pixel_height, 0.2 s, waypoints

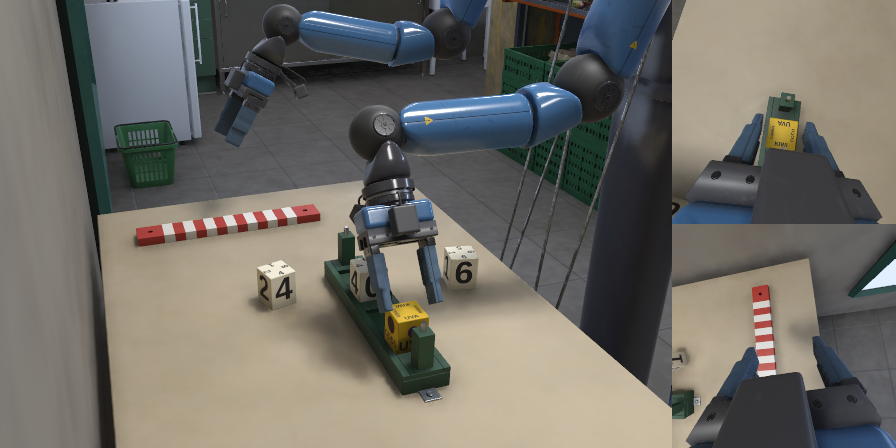R -206 417 1307, -47 85 -25, -37 6 93, 78. L 91 480 803, 17 82 -55, -95 0 -30, 58. Base. Camera 579, 0 42 91, 100 1 0

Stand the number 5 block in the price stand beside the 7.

R228141150502501500500 L414287106500514500500 B500500500
